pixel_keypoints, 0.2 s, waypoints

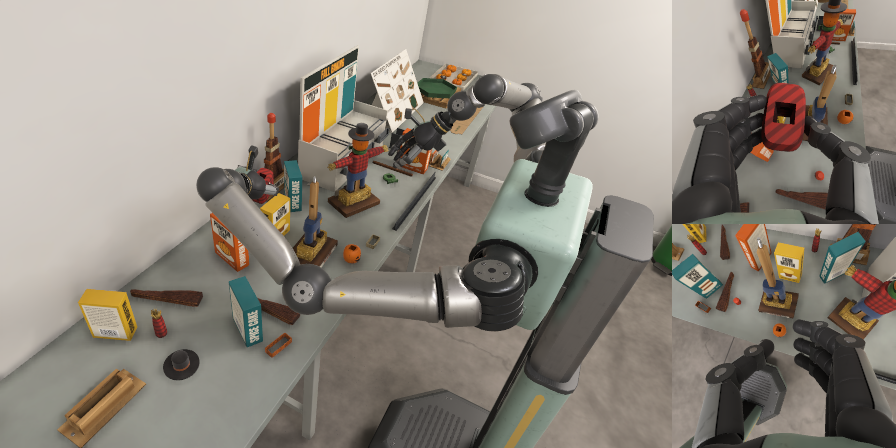R 183 -189 1371, -66 55 51, 14 -59 80, 22, tips 0 -21 145, 23 19 146, 0 19 146, -23 19 146. L -204 -109 1260, 15 -11 98, 93 34 -10, 38, tips 0 28 144, 23 -28 147, 0 -28 147, -23 -27 146. Base. Camera 1095, 6 -77 -63

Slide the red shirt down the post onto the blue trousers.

R592364500561409498561397503t500500500i500500500m500500500r500500500 L415414518438428516424420517t500477492i500514497m500514497r500512497 B500500500
